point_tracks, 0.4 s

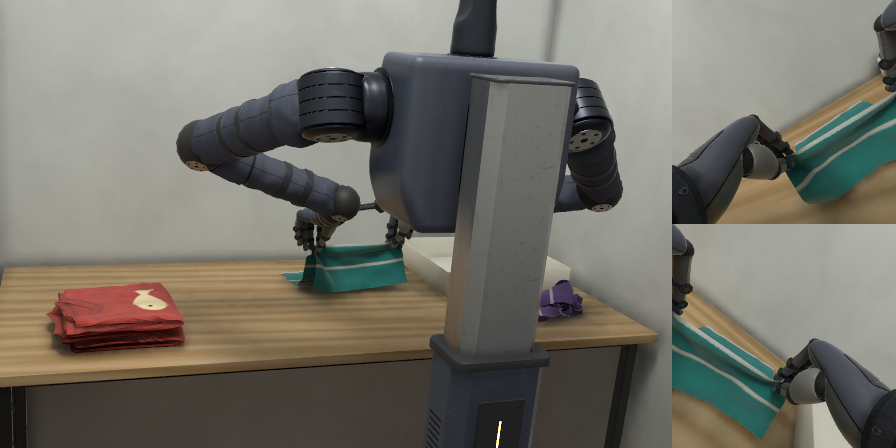R 134 40 1903, -29 80 53, -40 -60 69, 0, tips 16 38 126, 22 52 126, 4 49 126, -13 47 122, -28 49 109. L -41 49 1818, -17 80 58, 34 60 -72, 0, tips 15 -40 125, 21 -53 126, 4 -52 126, -12 -47 122, -28 -49 109. Base. Camera 610, 7 -97 -24
0: (408.8, 198.7, 1.839)
1: (393.5, 242.8, 1.896)
2: (389.7, 237.5, 1.909)
3: (0.016, 0.038, 0.126)
4: (0.022, 0.052, 0.126)
5: (0.004, 0.049, 0.126)
6: (-0.013, 0.047, 0.122)
7: (-0.028, 0.049, 0.109)
10: (325.3, 201.6, 1.748)
11: (318.1, 247.5, 1.811)
12: (315.2, 242.0, 1.826)
13: (0.015, -0.040, 0.125)
14: (0.021, -0.053, 0.126)
15: (0.004, -0.052, 0.126)
16: (-0.012, -0.047, 0.122)
17: (-0.028, -0.049, 0.109)
base: (0.000, 0.000, 0.000)

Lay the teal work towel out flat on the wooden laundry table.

0: (413.6, 207.6, 1.828)
1: (393.0, 245.6, 1.899)
2: (389.7, 239.2, 1.911)
3: (0.017, 0.056, 0.120)
4: (0.020, 0.042, 0.123)
5: (0.004, 0.045, 0.124)
10: (327.2, 211.0, 1.735)
11: (317.4, 250.3, 1.815)
12: (314.9, 243.5, 1.827)
13: (0.016, -0.056, 0.120)
14: (0.020, -0.043, 0.122)
15: (0.004, -0.047, 0.123)
